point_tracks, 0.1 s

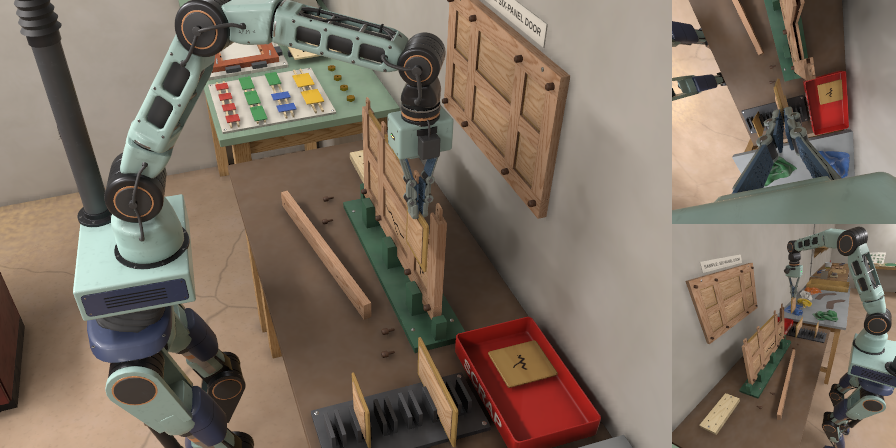R 147 -32 1286, 5 80 60, 96 -20 19, 4. Base. Camera 1953, -5 -79 -62
0: (418.6, 147.2, 1.214)
1: (410.6, 206.2, 1.284)
2: (423.4, 203.5, 1.289)
base: (0.000, 0.000, 0.000)

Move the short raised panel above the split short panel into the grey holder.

0: (429.2, 177.1, 1.209)
1: (422.1, 234.7, 1.279)
2: (432.6, 232.4, 1.283)
